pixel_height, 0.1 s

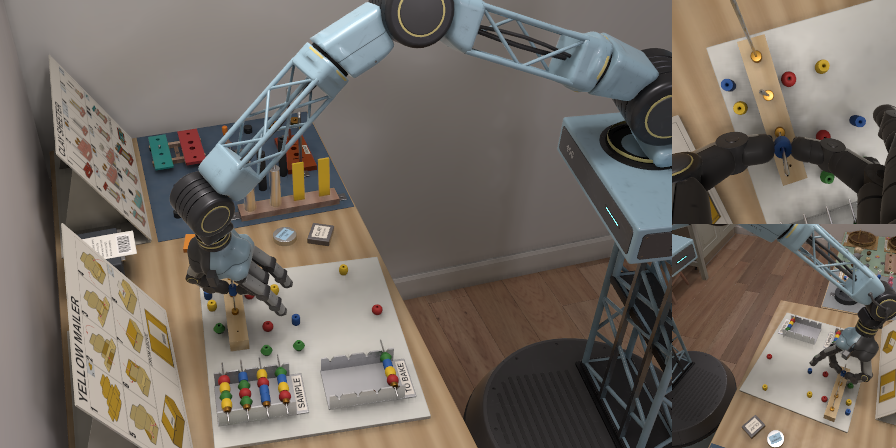R -192 1134 1184, 9 96 27, 99 -5 -16, 12, tips 0 -20 157, 30 95 177, 0 16 160, -30 94 177. Camera 1228, 0 63 77, 100 0 0

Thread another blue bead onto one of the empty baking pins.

R235301063500500500488t500503499i500500500m500495498r500500500
